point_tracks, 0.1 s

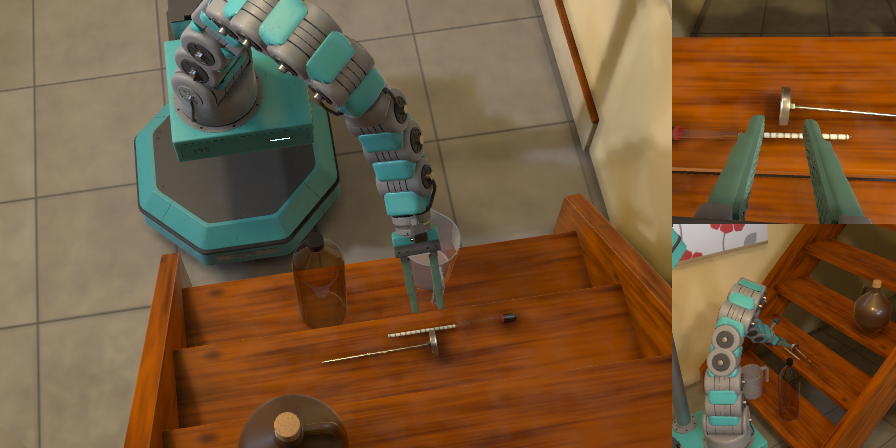R 164 143 1867, 19 96 22, -98 18 7, 34. Camera 1812, -3 -45 -89
0: (414.7, 239.0, 1.841)
1: (441.2, 299.9, 1.865)
2: (411.4, 305.2, 1.869)

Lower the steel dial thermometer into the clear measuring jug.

0: (415.1, 241.5, 1.842)
1: (441.5, 302.4, 1.867)
2: (411.6, 307.6, 1.870)
